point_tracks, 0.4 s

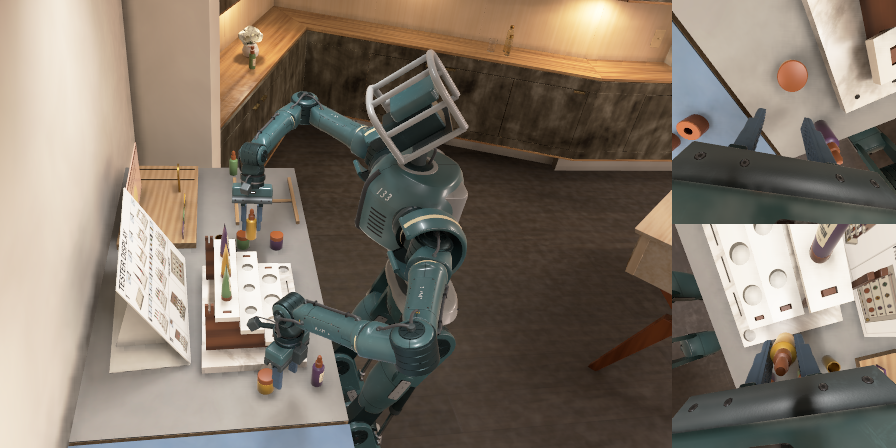R -241 6 1753, -7 94 32, -99 -3 -15, 29. L -118 352 1436, -10 81 58, 53 -45 72, 50. Base. Camera 1188, 10 -81 -58
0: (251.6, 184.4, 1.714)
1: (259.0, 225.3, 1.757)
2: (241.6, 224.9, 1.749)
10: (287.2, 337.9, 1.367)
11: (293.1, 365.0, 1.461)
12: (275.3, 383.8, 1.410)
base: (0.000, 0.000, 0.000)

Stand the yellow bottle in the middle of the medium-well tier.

0: (258.4, 190.1, 1.681)
1: (256.7, 231.9, 1.718)
2: (249.8, 230.5, 1.720)
10: (287.2, 338.0, 1.367)
11: (293.2, 365.0, 1.461)
12: (275.3, 383.9, 1.411)
